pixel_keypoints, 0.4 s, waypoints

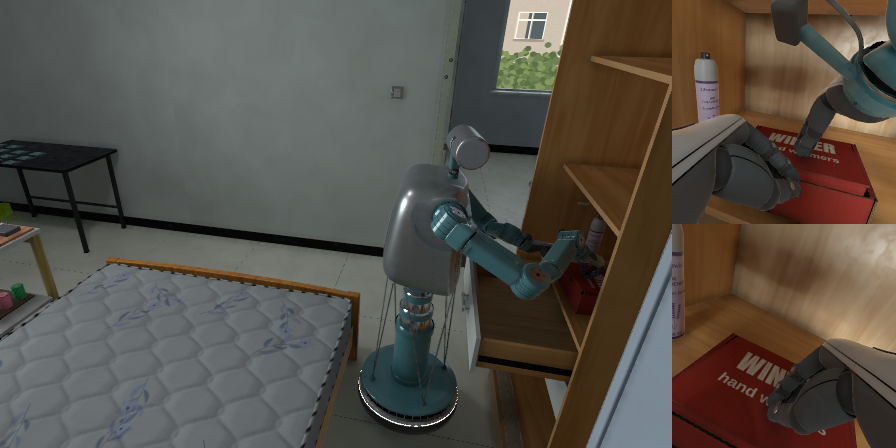R 937 187 1612, 10 69 72, 98 6 -19, 0, tips 15 44 124, 22 54 125, 4 50 125. L 847 169 1626, 39 87 -31, -91 30 -30, 0, tips 15 -43 124, 21 -54 125, 4 -50 125. Base. Camera 1118, 1 -90 -44

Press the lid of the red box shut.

R754548506740578506746579506t501503499i500497499m500499499 L703523500t500497499i500503499m500501500 B500500500
